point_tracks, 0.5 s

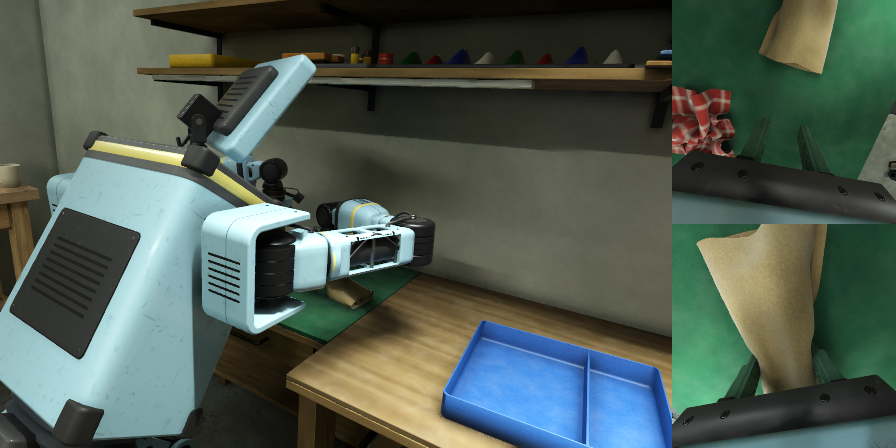R -18 176 1221, -5 96 26, 60 -18 78, 60. L -187 43 1323, -2 97 23, -60 18 -78, 39. Base. Camera 513, 5 -96 -27
0: (330.6, 244.9, 1.190)
1: (319.9, 289.5, 1.190)
2: (337.2, 281.1, 1.252)
10: (273.4, 198.6, 1.295)
11: (267.1, 239.1, 1.300)
12: (280.8, 235.2, 1.346)
base: (0.000, 0.000, 0.000)

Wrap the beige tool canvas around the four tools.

0: (330.7, 241.0, 1.186)
1: (321.0, 285.2, 1.190)
2: (336.4, 277.9, 1.245)
10: (273.3, 198.5, 1.295)
11: (267.1, 239.0, 1.300)
12: (280.7, 235.1, 1.346)
